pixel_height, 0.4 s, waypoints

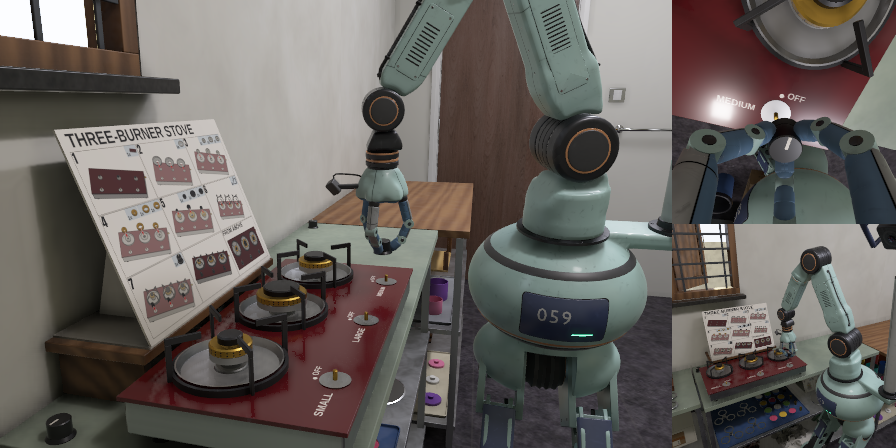R 87 264 967, 2 100 8, 44 -8 89, 21, tips 0 -17 145, 16 9 146, -17 11 145. Base. Camera 408, 0 23 97, 100 0 0

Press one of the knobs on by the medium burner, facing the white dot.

R385257117500507500486t500521489i469485478m531484478
